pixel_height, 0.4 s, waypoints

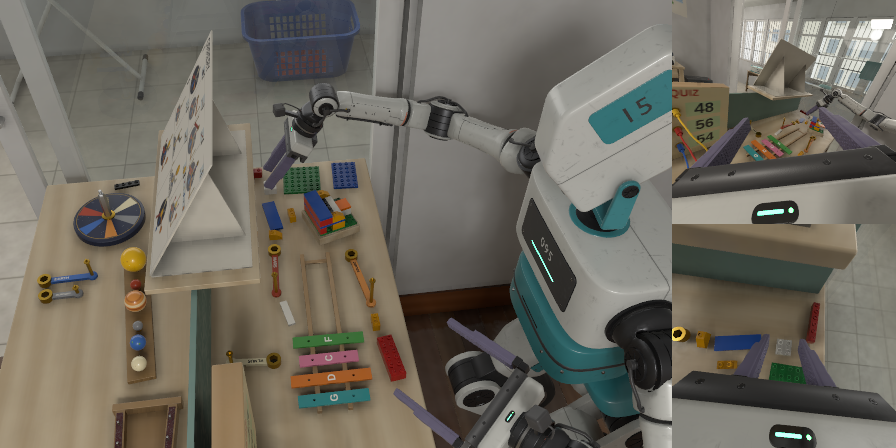R -169 1111 1227, -54 84 -6, -11 0 99, 54. L 145 896 555, -71 7 70, 63 -38 68, 128. Base. Camera 1165, 0 72 69, 100 0 0

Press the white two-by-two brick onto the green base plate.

R269184020500498501500 L428360268 B500500500
